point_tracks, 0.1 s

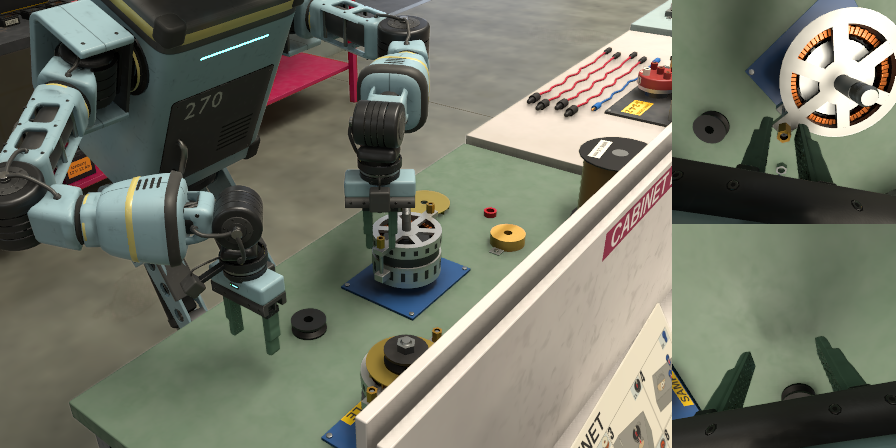R -124 169 1136, 5 86 51, -76 -30 57, 68. L 74 26 1241, 4 86 51, 100 0 -8, 26. Base. Camera 784, -5 -86 -51
0: (244.4, 269.2, 1.075)
1: (274.0, 345.5, 1.111)
2: (233.5, 323.5, 1.161)
10: (378.9, 174.5, 1.180)
11: (393.6, 238.8, 1.239)
12: (366.0, 238.9, 1.243)
base: (0.000, 0.000, 0.000)

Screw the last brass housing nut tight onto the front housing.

0: (244.3, 269.2, 1.075)
1: (273.8, 345.5, 1.111)
2: (233.3, 323.4, 1.162)
10: (378.8, 174.4, 1.180)
11: (392.1, 235.6, 1.248)
12: (367.3, 242.1, 1.234)
